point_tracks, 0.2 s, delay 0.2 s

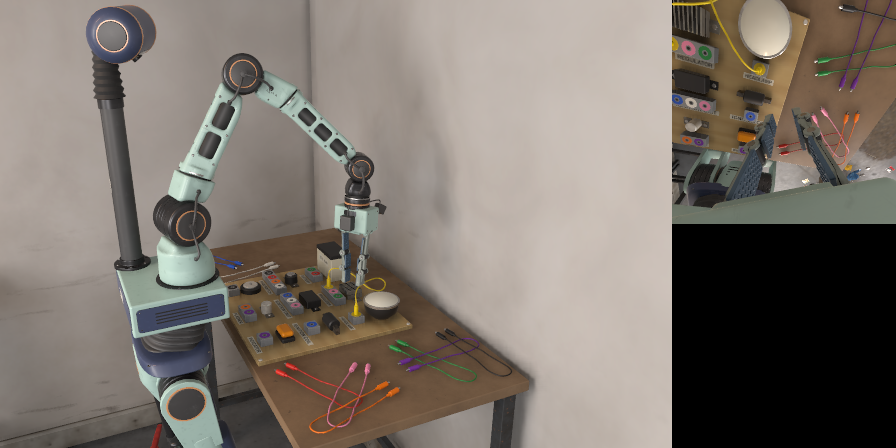R 44 131 1614, -4 97 26, 82 18 -54, 30. Base. Camera 873, -1 -94 -35
0: (354.7, 229.0, 1.584)
1: (344.2, 272.1, 1.628)
2: (360.5, 276.4, 1.601)
base: (0.000, 0.000, 0.000)

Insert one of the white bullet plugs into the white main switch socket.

0: (341.6, 219.8, 1.650)
1: (330.7, 263.6, 1.677)
2: (348.7, 265.6, 1.663)
